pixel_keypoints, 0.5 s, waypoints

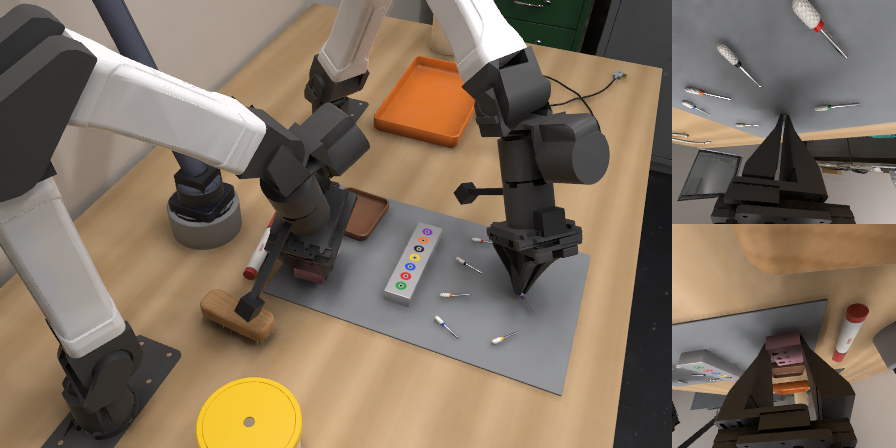R -34 59 829, 17 35 92, -93 -24 26, 39. L 235 78 810, 16 96 21, 95 -21 21, 5. Camera 625, 0 -73 -68

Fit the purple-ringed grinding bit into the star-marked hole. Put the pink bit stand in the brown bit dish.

R451507488491562491456548488 L673444490690578492676584493
